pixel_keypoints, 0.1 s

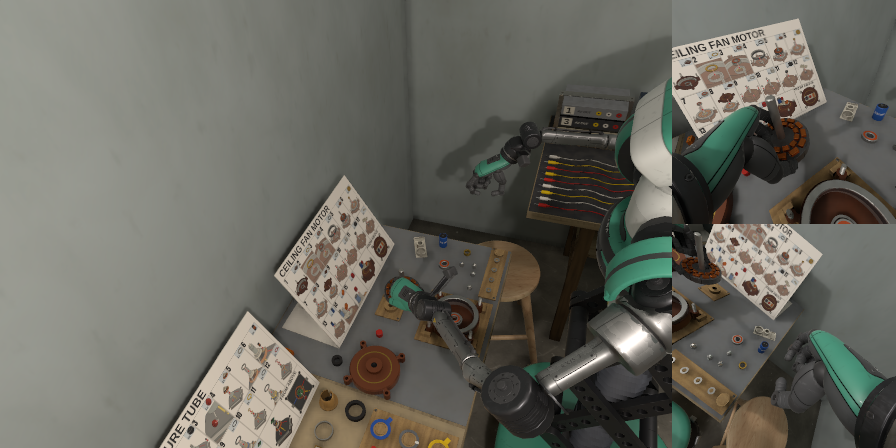R 447 -83 1501, 10 81 58, -96 -6 25, 17, tips 17 24 107, 17 69 108, 6 44 75, -10 40 66, -21 39 60. L 208 189 1384, 28 26 92, 79 48 -38, 31, tips 15 -19 124, 15 -85 124, 6 -45 63, -10 -42 56, -22 -42 51. Base. Camera 1235, -13 -71 -70

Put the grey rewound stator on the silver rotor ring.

R650404500656458499640457500t500500500i500500500m500500500r500500499l500500500 L579594488590608491579597487t505453479i507556479m500500501r500500500l501501500
